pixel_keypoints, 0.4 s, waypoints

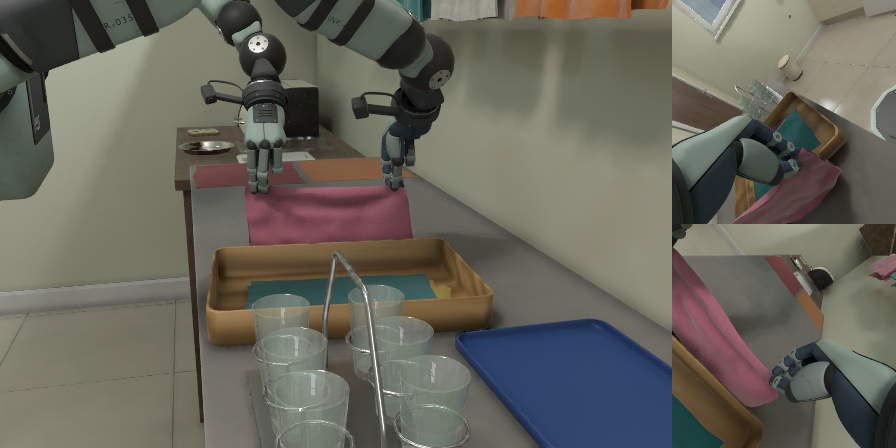R 87 -59 931, 1 96 29, -14 -29 95, 0, tips 15 38 103, 19 50 104, 5 42 105, -8 36 47. L -108 -52 905, 0 96 29, -14 -29 95, 0, tips 13 -28 104, 20 -38 104, 6 -37 104, -8 -36 47. Base. Camera 342, 0 -96 -29

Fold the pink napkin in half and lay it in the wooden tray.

R565335472565464473561458474t499509497i499498499m499494497r500499501 L421337472423464473425469473t501486496i497506497m498505497r500501500 B500500500
